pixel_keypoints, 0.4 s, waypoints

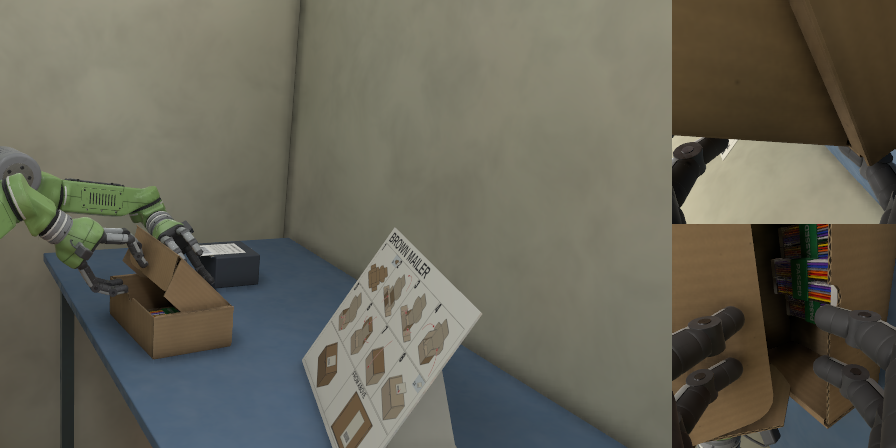R -394 93 1465, 64 54 55, -59 80 -9, 42, tips 19 -31 146, 18 27 145, -18 28 145, -18 -37 145. L -288 94 1586, 57 55 -61, 13 67 73, 74, tips 18 44 147, 18 -46 146, -18 -46 146, -18 46 146. Base. Camera 603, 9 -97 -25

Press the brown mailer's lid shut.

R240531502300569503272612498t500496501i500509501m500508501r500500503 L323528495365588499342554493t500502499i500500500m500500500r500500500 B500500500
